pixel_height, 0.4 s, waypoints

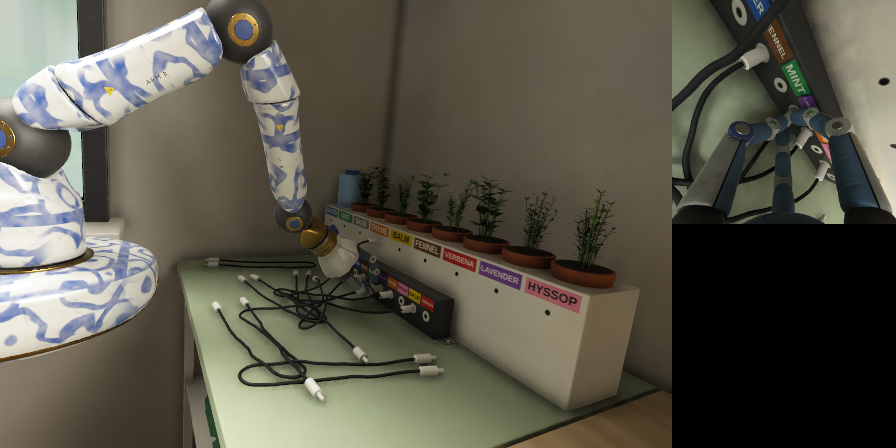R 93 275 825, 66 64 39, 71 -36 -61, 6, tips 0 -4 145, 15 9 147, -11 4 147. Base. Camera 321, 1 17 99, 100 -8 0

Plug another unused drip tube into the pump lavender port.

R367284045501501498504t500524484i501501500m512495495 B501500500
